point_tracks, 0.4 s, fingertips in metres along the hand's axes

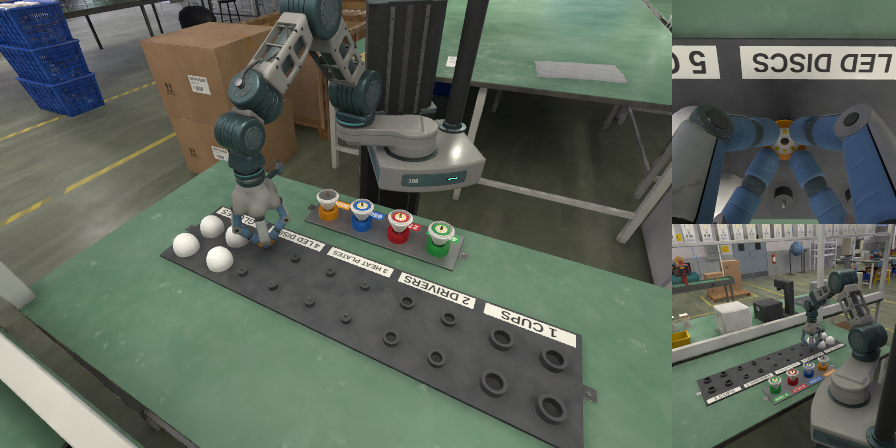R -171 28 787, 3 75 66, 29 62 -73, 20, tips 0 -18 155, 19 0 156, 0 20 155, -19 0 156. Base. Camera 575, -3 -75 -66
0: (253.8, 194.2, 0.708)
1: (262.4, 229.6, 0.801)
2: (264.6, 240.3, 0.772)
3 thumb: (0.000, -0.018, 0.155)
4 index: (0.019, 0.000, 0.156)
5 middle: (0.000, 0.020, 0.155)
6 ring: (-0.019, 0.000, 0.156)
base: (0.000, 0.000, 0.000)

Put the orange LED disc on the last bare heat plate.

0: (265.0, 171.5, 0.698)
1: (272.9, 211.8, 0.786)
2: (274.6, 218.2, 0.768)
3 thumb: (0.000, -0.013, 0.153)
4 index: (0.009, 0.000, 0.151)
5 middle: (0.000, 0.011, 0.151)
6 ring: (-0.008, 0.000, 0.151)
